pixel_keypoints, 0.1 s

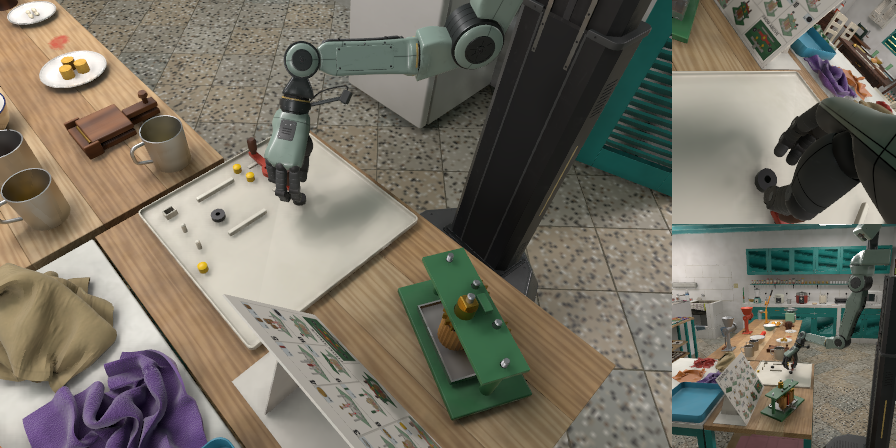R -85 -86 1032, 1 62 79, -31 75 -59, 40, tips 19 27 149, 31 85 150, 8 85 150, -13 48 80. Base. Camera 823, 0 -61 -79

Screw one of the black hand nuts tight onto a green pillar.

R457386508467430509456461506t500500500i500500500m500500500r500500500 B500500500
